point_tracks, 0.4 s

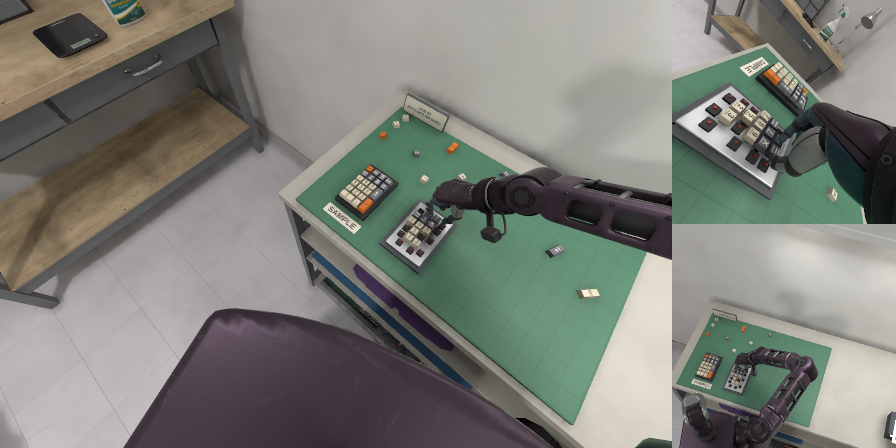R 224 -18 610, 0 46 89, -74 -59 31, 12, tips 13 22 105, 13 57 106, 5 36 61, -8 34 54, -18 34 47. Base. Camera 588, 0 -46 -89
0: (459.0, 182.2, 0.504)
1: (443.7, 218.9, 0.605)
2: (431.3, 210.4, 0.615)
3: (0.013, 0.022, 0.105)
4: (0.013, 0.057, 0.106)
5: (0.005, 0.036, 0.061)
6: (-0.008, 0.034, 0.054)
7: (-0.018, 0.034, 0.047)
base: (0.000, 0.000, 0.000)

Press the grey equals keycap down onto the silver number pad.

0: (461.7, 180.1, 0.498)
1: (450.8, 220.3, 0.595)
2: (437.5, 212.2, 0.607)
4: (0.013, 0.056, 0.106)
5: (0.005, 0.037, 0.062)
6: (-0.008, 0.034, 0.056)
7: (-0.017, 0.033, 0.050)
